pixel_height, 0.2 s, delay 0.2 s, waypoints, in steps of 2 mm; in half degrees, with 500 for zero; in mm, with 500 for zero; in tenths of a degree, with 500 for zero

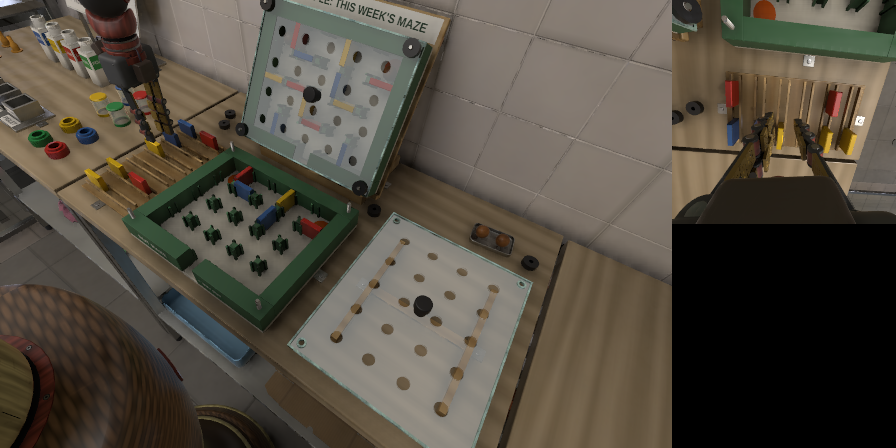R -398 488 696, 0 100 -2, -45 -1 -90, 32. Base. Camera 1453, 4 76 65, 100 -5 0

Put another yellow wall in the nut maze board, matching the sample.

R145127474501515501500 B500501500
